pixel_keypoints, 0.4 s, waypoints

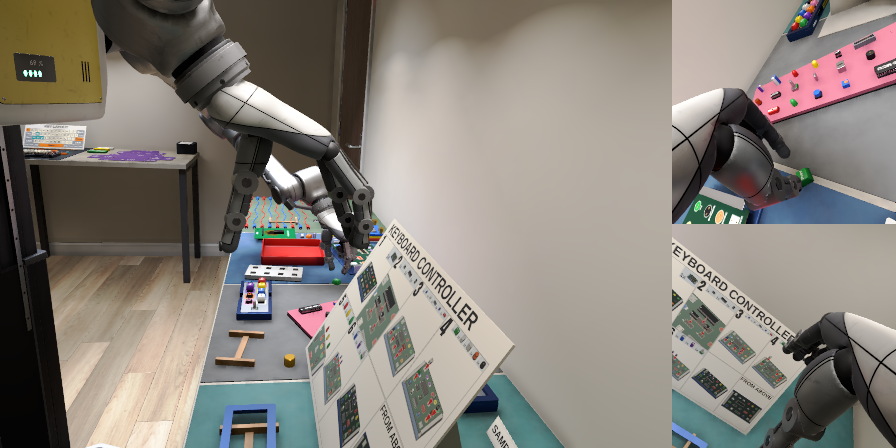R -43 9 445, -1 96 29, 98 -5 19, 104, tips 9 -10 133, 25 112 135, 7 113 135, -11 113 131. L 5 111 1164, -2 97 25, -80 -17 57, 12, tips 15 -31 134, 17 -71 135, 7 -47 80, -11 -44 71. Base. Camera 480, 6 -96 -28

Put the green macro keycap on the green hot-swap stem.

R454325500 L500512508495577508505581508t500500500i500500500m500500500r500500500 B500500500
